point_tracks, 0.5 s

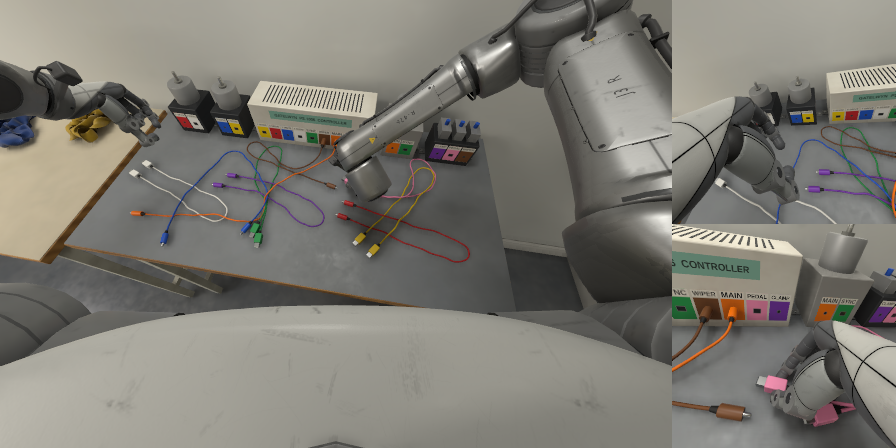R 51 -136 702, -35 21 91, 59 -71 39, 5, tips 16 33 134, 19 61 135, 7 47 73, -11 44 65. L -395 -203 496, 33 36 87, 26 85 -45, 13, tips 16 -30 122, 18 -72 123, 7 -47 80, -11 -43 71. Base. Head 0 62. Camera 1391, 0 -47 -88
0: (370.2, 162.0, 0.592)
1: (349.0, 182.2, 0.697)
2: (353.5, 177.2, 0.707)
3: (0.016, 0.033, 0.134)
4: (0.019, 0.061, 0.135)
5: (0.007, 0.047, 0.073)
6: (-0.011, 0.044, 0.065)
10: (86.0, 82.3, 0.391)
11: (155.7, 136.7, 0.488)
12: (157.2, 126.6, 0.504)
13: (0.016, -0.030, 0.122)
14: (0.018, -0.072, 0.123)
15: (0.007, -0.047, 0.080)
16: (-0.011, -0.043, 0.071)
base: (0.000, 0.000, 0.000)
head: (-0.001, 1.081)

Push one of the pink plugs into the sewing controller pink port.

0: (370.7, 159.8, 0.586)
1: (350.1, 179.8, 0.693)
2: (353.7, 175.7, 0.700)
3: (0.018, 0.057, 0.126)
4: (0.021, 0.041, 0.126)
5: (0.007, 0.048, 0.068)
6: (-0.011, 0.045, 0.061)
10: (87.2, 82.2, 0.393)
11: (156.4, 136.5, 0.490)
12: (157.8, 126.3, 0.505)
14: (0.017, -0.072, 0.123)
